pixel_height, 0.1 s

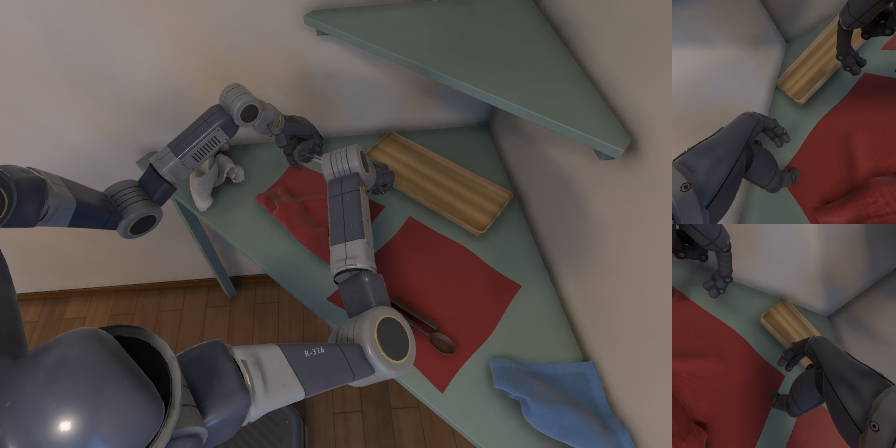R 34 719 598, 0 100 0, 49 0 87, 40, tips 15 19 124, 24 74 125, 6 74 125, -10 40 66, -21 39 59. L -111 718 726, 0 100 0, -80 1 -59, 40, tips 15 -19 124, 24 -74 126, 7 -74 126, -10 -40 66, -22 -39 59. Base. Camera 776, -4 81 59, 100 5 0

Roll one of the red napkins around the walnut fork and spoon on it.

R364197052501501500499t500500500i500500500m500500500r500500500l500500500 L302159053500500500499t500500500i500500500m500500500r500500499l500500499 B500500500
